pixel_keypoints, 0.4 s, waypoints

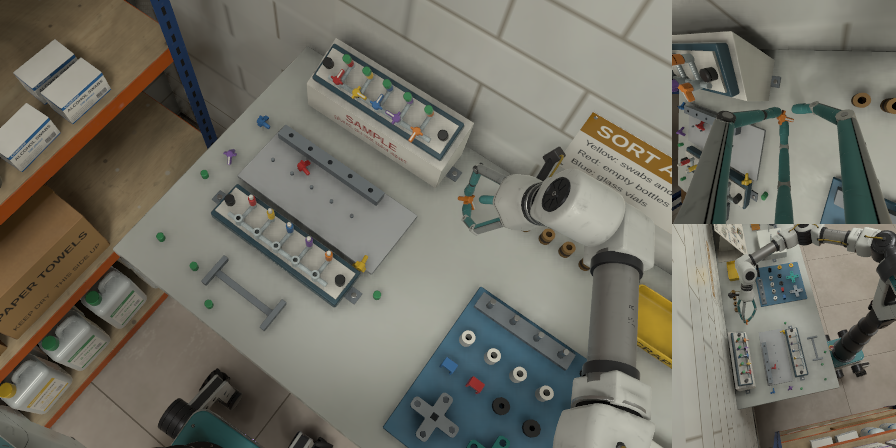R 234 -42 1037, -23 -7 97, 44 88 17, 17, tips 0 -11 200, 18 10 199, -12 7 200. Base. Camera 1006, 0 -38 -92

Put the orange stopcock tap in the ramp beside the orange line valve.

R622465453592473463591493453t500506498i500500500m506492497 B500500500
